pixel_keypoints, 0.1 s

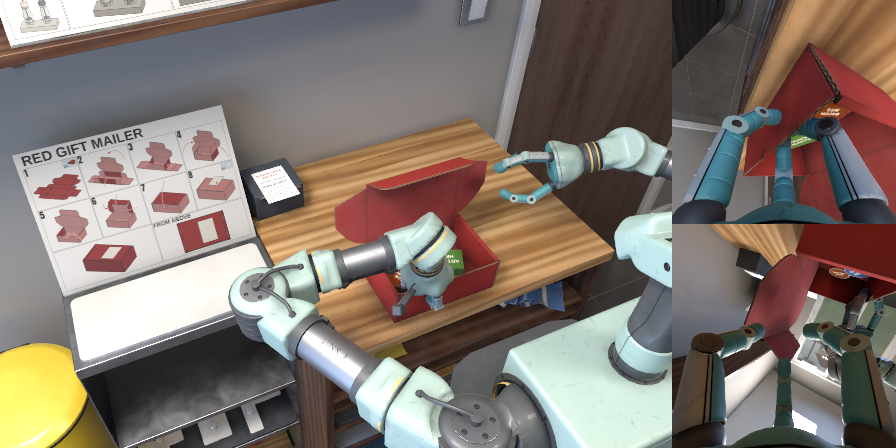R 337 -97 1226, -96 20 20, -4 59 -81, 50, tips 0 -33 146, 28 17 147, -29 17 146. L 178 136 1193, 14 46 88, -98 -4 17, 0, tips 0 4 145, 8 -6 145, -5 -3 145. Base. Camera 981, -1 -72 -69

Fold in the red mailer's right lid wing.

R719385508660410521665437528t500500500i500500500m500500500 L589570505575604507604606501t500473479i471521474m532519468 B500500500
